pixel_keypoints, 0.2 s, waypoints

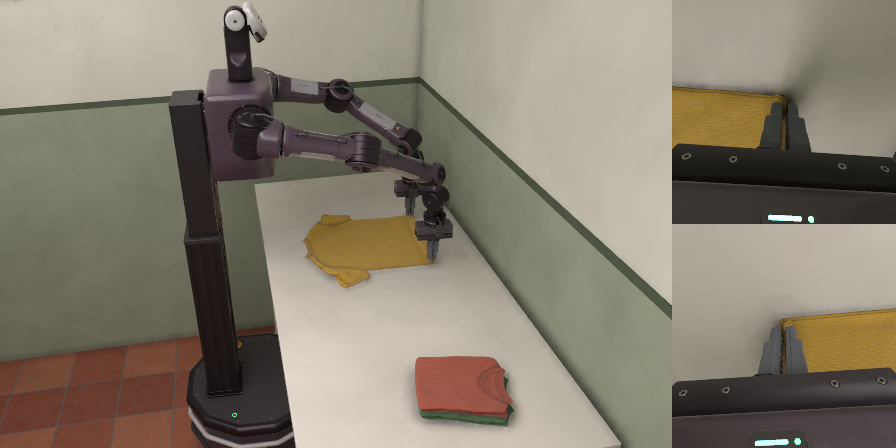R 308 101 1956, 2 87 50, -99 8 -10, 3. L 268 -46 2217, 2 87 49, 99 -8 10, 4. Base. Camera 1087, -2 -87 -49

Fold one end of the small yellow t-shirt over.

R597498502598546501593547502 L575436501578480501569481500 B500500500
